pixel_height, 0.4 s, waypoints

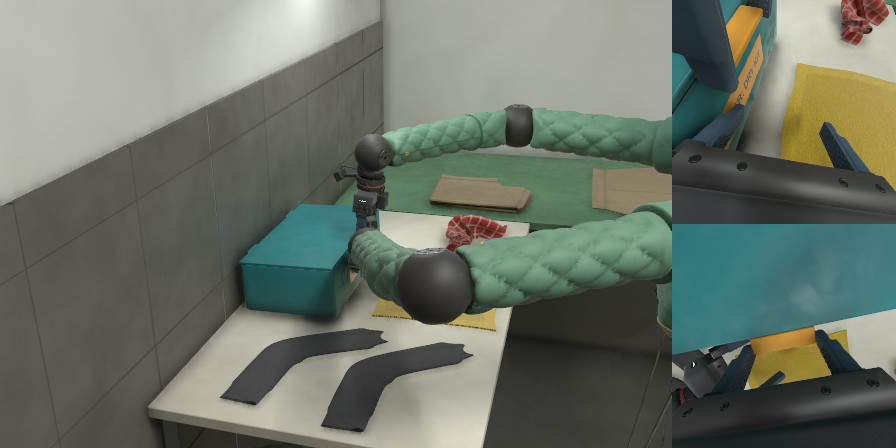R 53 711 1724, -10 99 3, 31 0 95, 80. L 84 790 1671, 15 64 76, 96 9 -27, 100. Base. Camera 855, -1 37 93, 100 3 0

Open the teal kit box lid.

R365231148500498500490 L376273059499500499502 B500500500
